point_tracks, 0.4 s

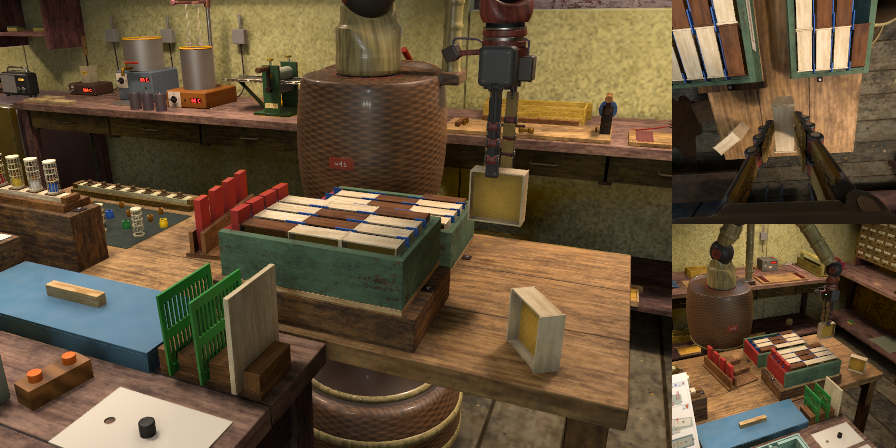R 254 -99 964, 2 94 34, 45 -31 84, 31. Base. Camera 1211, -2 -94 -35
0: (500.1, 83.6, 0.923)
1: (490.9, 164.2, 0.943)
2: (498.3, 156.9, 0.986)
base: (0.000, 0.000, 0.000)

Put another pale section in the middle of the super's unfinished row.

0: (459.5, 77.8, 1.008)
1: (452.0, 151.5, 1.030)
2: (459.4, 145.5, 1.070)
